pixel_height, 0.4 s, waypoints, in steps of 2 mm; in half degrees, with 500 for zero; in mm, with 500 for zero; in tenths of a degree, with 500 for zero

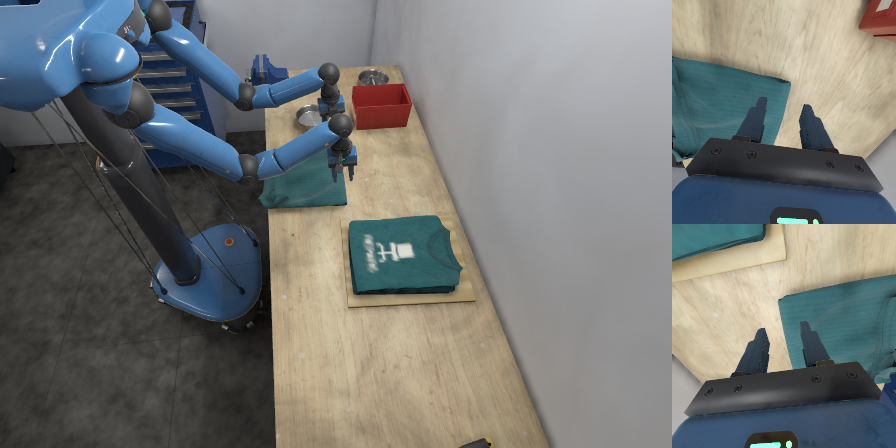R 50 967 898, 7 100 2, -99 7 -9, 45. L 13 967 1162, 8 100 1, 98 -8 19, 47. Base. Camera 1991, 2 81 58, 100 -3 0

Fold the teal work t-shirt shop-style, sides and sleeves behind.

R343176511499494503503 L332126511500505503500 B500500500
